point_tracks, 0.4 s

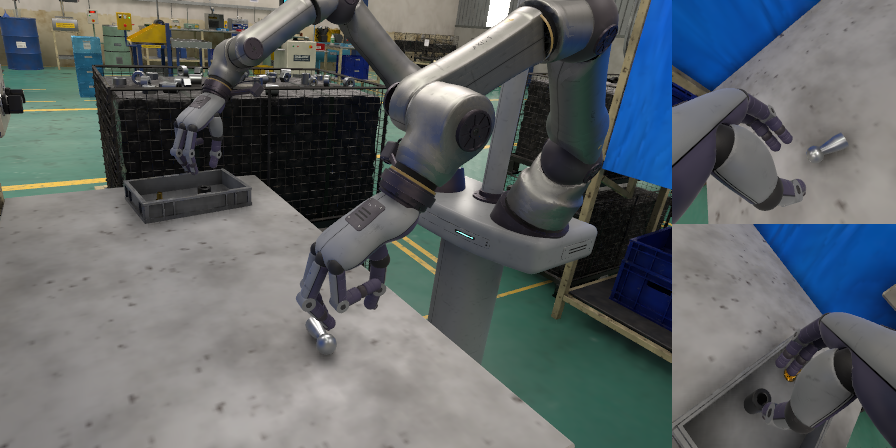R -292 -131 1043, -6 92 39, -54 30 -79, 45, tips 16 21 137, 25 82 138, 5 82 138, -11 31 88. L 15 101 588, 2 88 47, 90 -22 38, 46, tips 16 -20 137, 25 -83 138, 5 -83 137, -11 -31 88. Camera 405, 6 -92 -39
0: (198.8, 107.7, 0.996)
1: (212.5, 160.3, 1.069)
2: (189.8, 166.3, 1.018)
3: (0.016, 0.021, 0.137)
4: (0.025, 0.082, 0.138)
5: (0.005, 0.082, 0.138)
6: (-0.011, 0.031, 0.088)
10: (346.5, 218.6, 0.532)
11: (370.4, 297.5, 0.601)
12: (322.6, 312.8, 0.575)
13: (0.016, -0.020, 0.137)
14: (0.025, -0.083, 0.138)
15: (0.005, -0.083, 0.137)
16: (-0.011, -0.031, 0.088)

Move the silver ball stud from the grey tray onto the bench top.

0: (198.8, 107.7, 0.996)
1: (212.5, 160.3, 1.069)
2: (189.9, 166.3, 1.018)
3: (0.017, 0.021, 0.137)
5: (0.005, 0.082, 0.137)
10: (357.2, 234.0, 0.516)
11: (361.4, 302.9, 0.603)
12: (312.6, 312.9, 0.576)
14: (0.026, -0.083, 0.138)
